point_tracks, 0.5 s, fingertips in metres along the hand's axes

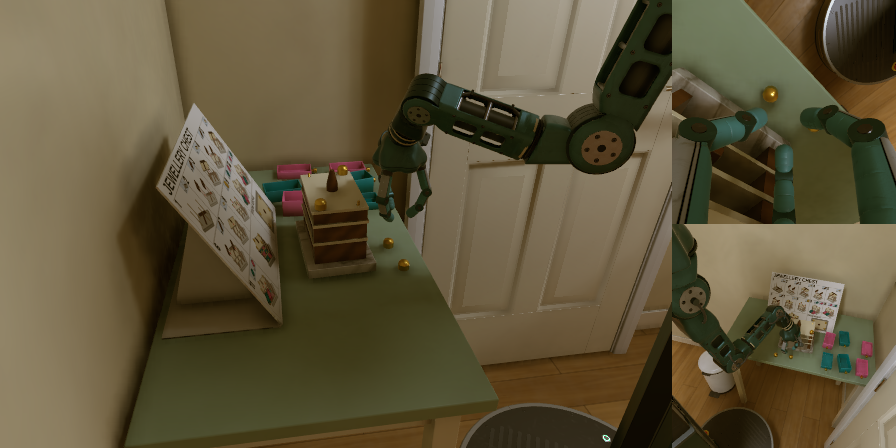R 120 -29 937, 1 87 49, 39 44 -81, 36, tips 0 -26 153, 23 13 153, -23 13 152. Base. Camera 1331, -1 -87 -49
0: (399.0, 150.5, 0.879)
1: (389.1, 202.6, 0.959)
2: (403.0, 214.6, 0.914)
3 thumb: (0.000, -0.026, 0.153)
4 index: (0.023, 0.013, 0.153)
5 middle: (-0.023, 0.013, 0.152)
base: (0.000, 0.000, 0.000)

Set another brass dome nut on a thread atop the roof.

0: (391.7, 167.7, 0.911)
1: (382.2, 216.5, 0.992)
2: (395.7, 228.9, 0.947)
